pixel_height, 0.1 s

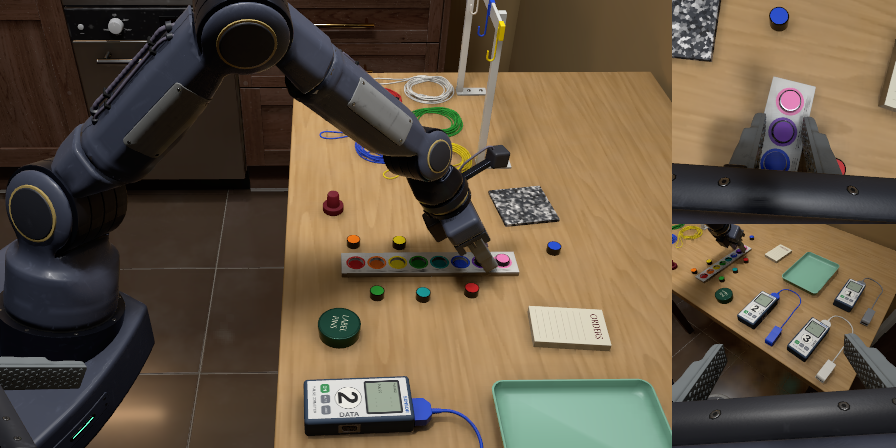R -171 461 329, 69 56 46, 62 -12 -78, 110. L 219 739 819, 51 86 9, 17 0 -99, 33. Camera 766, 0 64 77, 100 0 0

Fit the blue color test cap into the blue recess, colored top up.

R098419305500500500500 L483251029
